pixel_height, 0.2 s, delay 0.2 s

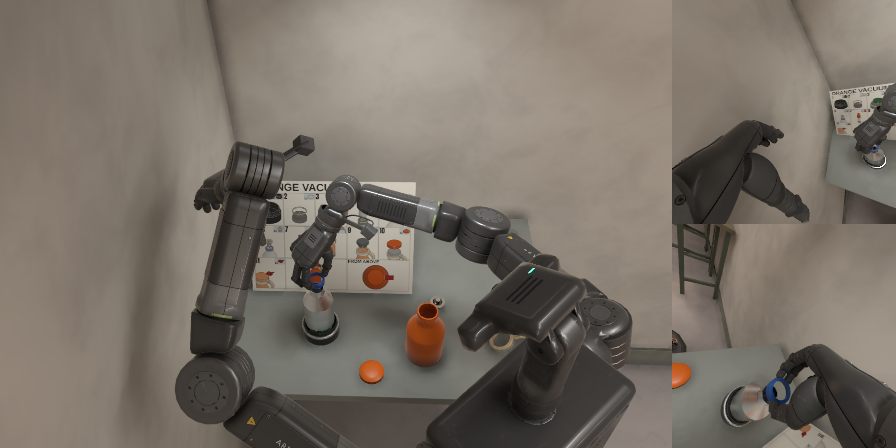R -92 1202 911, -1 100 0, -76 -1 -65, 33, tips 16 21 124, 23 68 125, 6 68 125, -10 43 56, -22 42 51. L -192 816 746, 0 100 0, 65 0 -76, 96, tips 15 12 123, 21 -106 124, 4 -106 125, -13 -107 122, -28 -104 102. Base. Camera 1418, -3 74 67, 100 4 0

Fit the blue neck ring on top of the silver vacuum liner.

R314280206500500499485t501512498i499493498m500495498r500499500l500500500 L239218603 B500500500
